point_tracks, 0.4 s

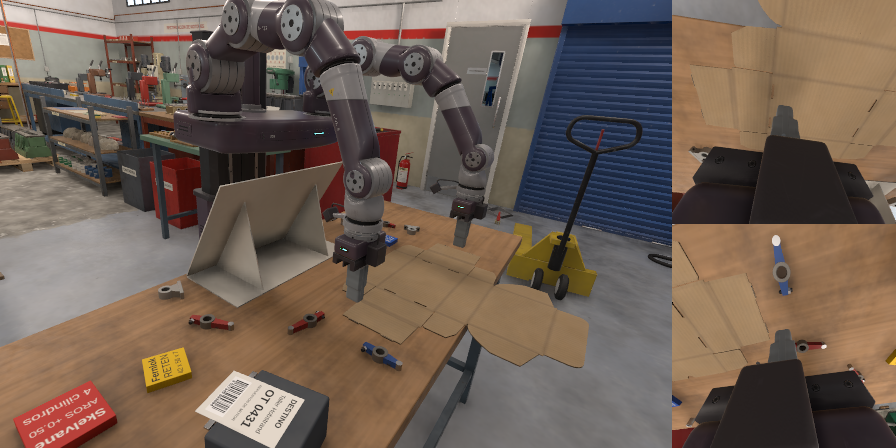R 36 131 673, -8 93 36, -64 24 -73, 0. L 330 47 945, -7 93 36, -63 23 -74, 0. Base. Camera 463, 7 -93 -36
0: (360.5, 234.2, 0.629)
1: (357.2, 290.1, 0.680)
2: (350.9, 294.1, 0.666)
10: (467.9, 197.7, 0.902)
11: (457.3, 241.8, 0.937)
12: (460.1, 239.7, 0.952)
base: (0.000, 0.000, 0.000)

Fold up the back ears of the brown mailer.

0: (360.1, 233.9, 0.630)
1: (356.9, 289.7, 0.681)
2: (350.6, 293.8, 0.666)
10: (467.6, 197.4, 0.902)
11: (457.1, 241.5, 0.938)
12: (459.9, 239.5, 0.952)
base: (0.068, 0.063, 0.033)
